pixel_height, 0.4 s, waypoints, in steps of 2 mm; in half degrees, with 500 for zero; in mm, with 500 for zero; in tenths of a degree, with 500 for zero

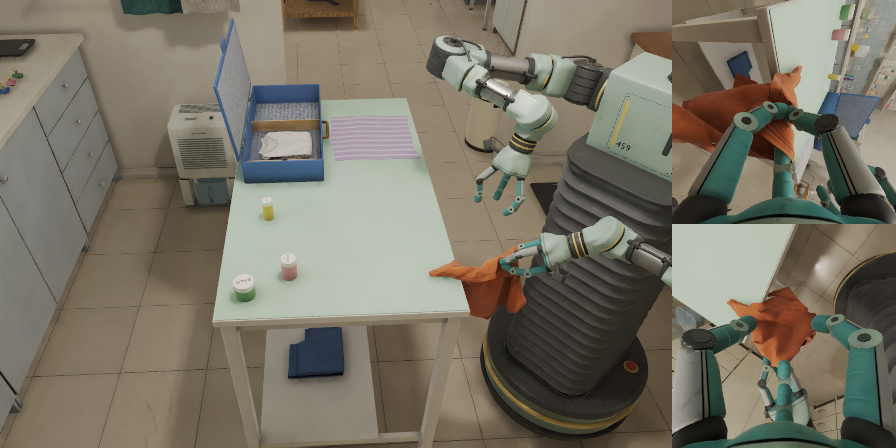R 400 865 1070, -27 95 -16, 96 27 2, 71, tips 0 -43 147, 38 22 147, -37 22 147. L 415 947 931, -84 51 17, -53 -75 -40, 0, tips 0 7 147, 8 2 147, -5 -6 148. Base. Camera 1855, 0 66 75, 100 1 0

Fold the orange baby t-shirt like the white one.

R493200495500500500501t500500500i500500500m500500500 L498242482497507487551t500468476i462516464m539526458 B500500500
